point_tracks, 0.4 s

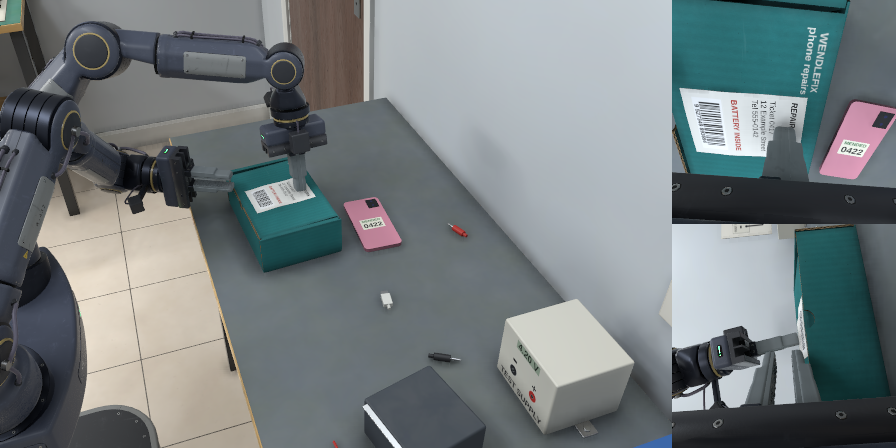R -205 -80 1266, 98 9 -16, 3 79 61, 15. L -68 -76 1273, 9 88 47, 93 -25 29, 0. Base. Camera 810, -2 -79 -61
0: (164.1, 175.1, 1.285)
1: (223.7, 172.2, 1.255)
2: (226.1, 187.8, 1.277)
10: (290.8, 121.8, 1.216)
11: (303.5, 181.2, 1.276)
12: (293.5, 183.7, 1.270)
base: (0.000, 0.000, 0.000)

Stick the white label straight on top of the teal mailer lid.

0: (157.7, 175.4, 1.284)
1: (217.3, 172.6, 1.254)
2: (219.8, 188.2, 1.276)
10: (291.1, 124.0, 1.220)
11: (303.7, 183.2, 1.279)
12: (293.5, 185.7, 1.274)
